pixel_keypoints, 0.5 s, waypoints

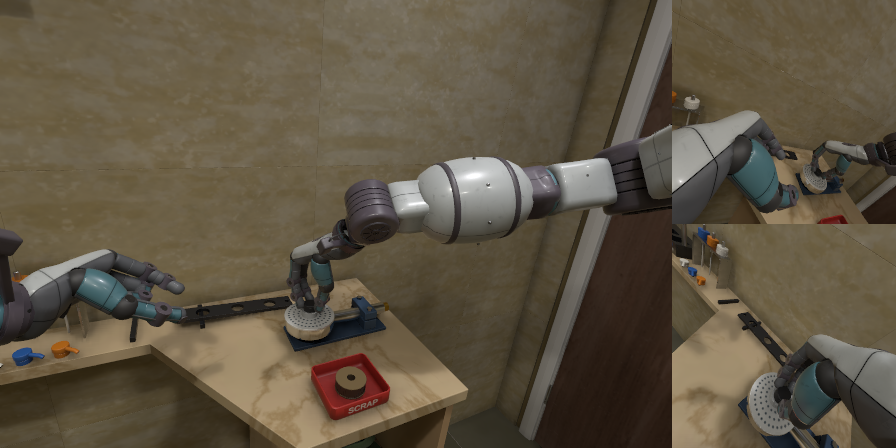R -52 159 711, -7 94 33, -69 -28 67, 15, tips 15 40 152, 35 75 154, 8 76 154. L -236 108 496, 75 39 54, 41 37 -83, 29, tips 22 -24 153, 22 -92 155, 8 -54 93. Base. Camera 476, 6 -94 -33

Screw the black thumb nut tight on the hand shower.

R477534500477618507471611495t519528490i496485494m500486494 L240572500336624504335598497t501500500i500500500m500500500 B500500500
